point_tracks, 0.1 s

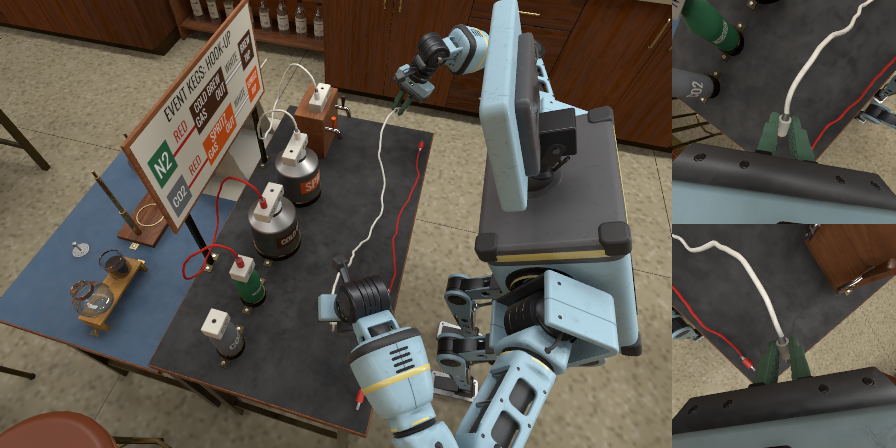R 195 -361 1252, -34 54 77, -72 -68 17, 15. L -4 198 870, -25 34 91, 97 5 25, 15. Base. Camera 988, 0 -56 -83
0: (416.3, 76.1, 1.160)
1: (401.6, 111.4, 1.249)
2: (393.2, 104.3, 1.255)
10: (348.7, 305.5, 0.761)
11: (341.1, 314.1, 0.874)
12: (325.3, 314.3, 0.866)
base: (0.000, 0.000, 0.000)

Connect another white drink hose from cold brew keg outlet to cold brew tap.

0: (414.7, 69.4, 1.152)
1: (394.0, 103.6, 1.234)
2: (389.7, 99.0, 1.238)
10: (347.9, 289.0, 0.763)
11: (333.7, 293.2, 0.877)
12: (324.8, 294.0, 0.871)
